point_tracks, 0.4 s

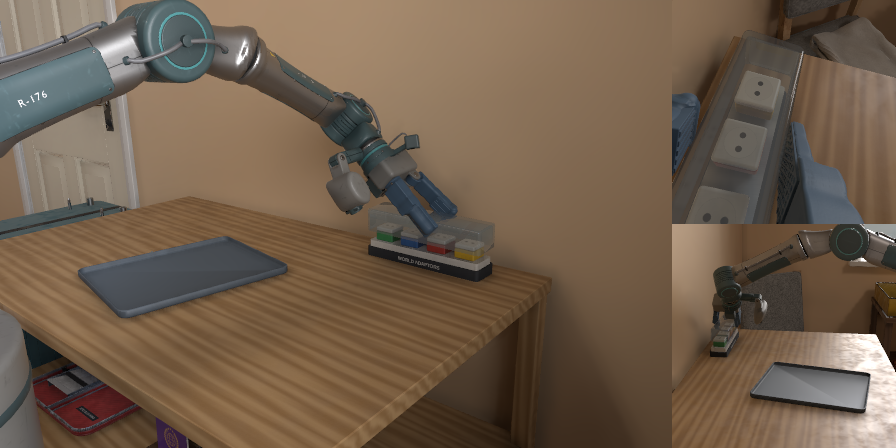R 161 3 1002, 58 78 -24, -66 28 -70, 60. Base. Camera 1152, -2 -96 -28
0: (386.7, 172.0, 1.030)
1: (440.8, 218.6, 1.030)
2: (415.3, 231.6, 0.974)
base: (0.000, 0.000, 0.000)

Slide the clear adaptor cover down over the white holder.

0: (386.2, 180.8, 1.031)
1: (439.8, 227.4, 1.032)
2: (415.4, 241.2, 0.978)
